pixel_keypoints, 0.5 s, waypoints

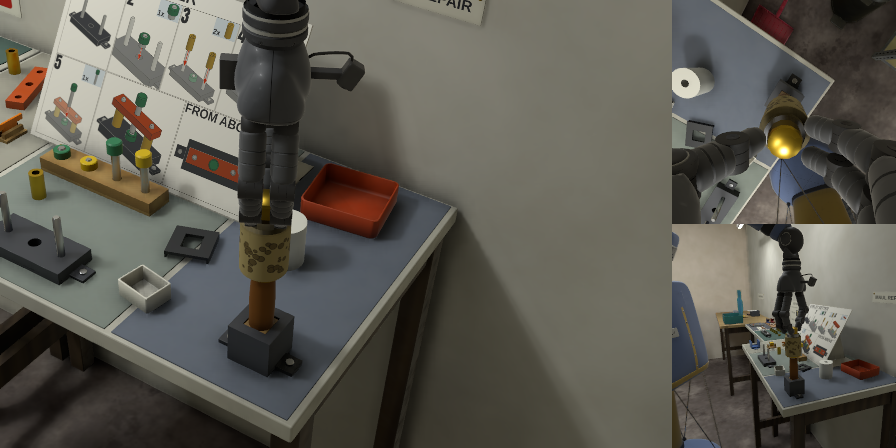R -71 -32 883, -9 79 61, 1 61 -79, 32, tips 0 -28 176, 15 28 179, -15 27 179. Base. Camera 756, 9 -79 -61

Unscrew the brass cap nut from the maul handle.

R438302500456444492408465509t500500501i500500500m500500500
